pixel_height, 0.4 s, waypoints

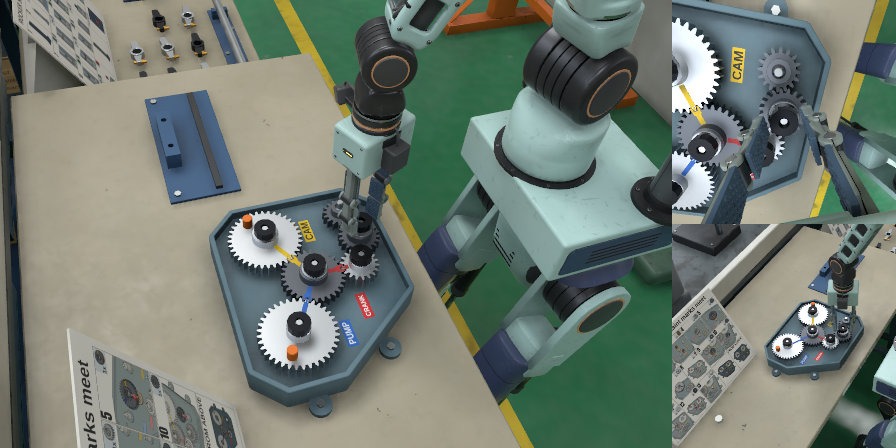R 90 727 653, 0 100 0, 71 -1 70, 40. Base. Camera 828, 5 75 65, 100 -7 0

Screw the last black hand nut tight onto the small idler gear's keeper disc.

R361213101499500501479 B500500500
